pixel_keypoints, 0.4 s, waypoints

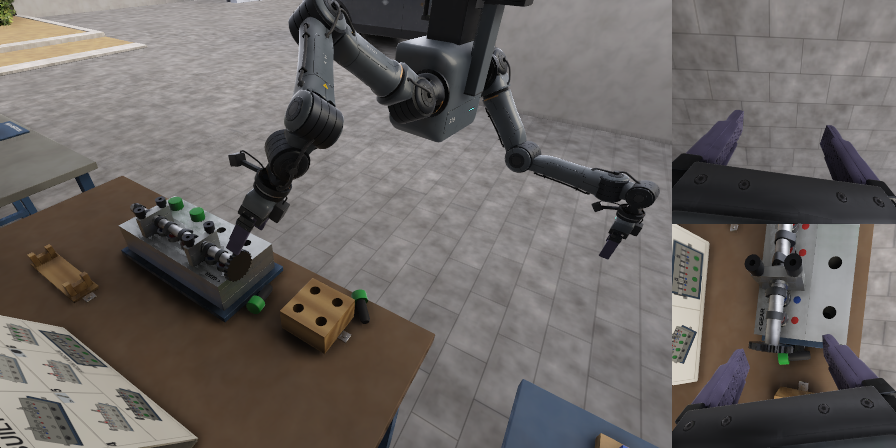R -184 21 745, -47 68 56, 29 -47 83, 90. L 912 76 1197, -1 79 61, 67 -45 59, 94. Base. Camera 1526, 1 -79 -61

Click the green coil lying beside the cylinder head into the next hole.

R446508538412586537435543533 L788490500 B500500500
